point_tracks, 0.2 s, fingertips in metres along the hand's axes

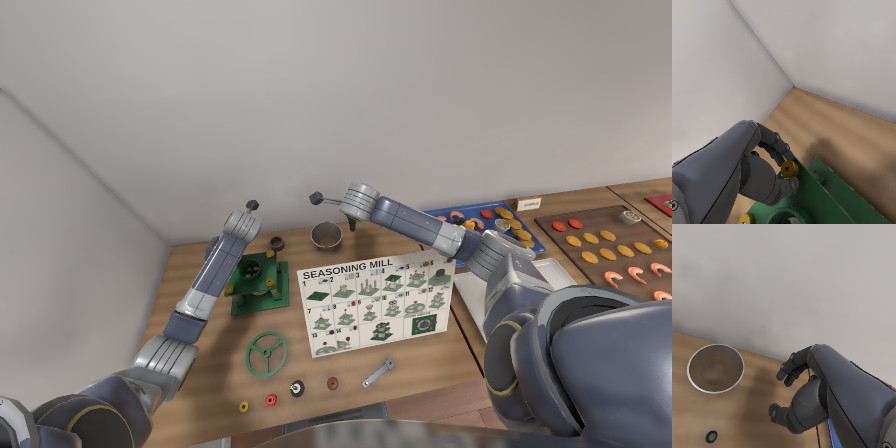R 55 -7 690, 0 62 79, 20 -77 60, 32, tips 15 23 124, 24 70 125, 6 70 126, -10 40 66, -21 39 59. L -328 107 708, 0 62 79, 99 13 -10, 20, tips 15 -27 125, 24 -62 126, 7 -63 126, -10 -41 66, -22 -40 59. Base. Camera 762, 0 -62 -79
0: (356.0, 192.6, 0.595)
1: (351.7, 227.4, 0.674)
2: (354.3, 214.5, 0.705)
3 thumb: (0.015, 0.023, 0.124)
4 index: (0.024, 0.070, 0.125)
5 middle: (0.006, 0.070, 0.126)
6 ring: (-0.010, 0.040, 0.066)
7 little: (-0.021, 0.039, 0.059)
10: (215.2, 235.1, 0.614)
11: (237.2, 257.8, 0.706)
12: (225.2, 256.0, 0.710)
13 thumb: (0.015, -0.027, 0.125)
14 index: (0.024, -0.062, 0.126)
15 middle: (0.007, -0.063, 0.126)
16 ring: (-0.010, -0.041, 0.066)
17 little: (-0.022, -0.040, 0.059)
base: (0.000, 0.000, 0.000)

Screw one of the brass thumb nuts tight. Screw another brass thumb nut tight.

0: (356.1, 192.6, 0.596)
1: (351.7, 227.3, 0.674)
2: (354.3, 214.6, 0.705)
4 index: (0.024, 0.071, 0.125)
10: (215.3, 235.1, 0.614)
11: (234.6, 257.8, 0.707)
12: (228.0, 256.1, 0.711)
13 thumb: (0.016, -0.041, 0.122)
14 index: (0.023, -0.056, 0.124)
15 middle: (0.007, -0.060, 0.124)
16 ring: (-0.010, -0.041, 0.064)
17 little: (-0.021, -0.040, 0.058)
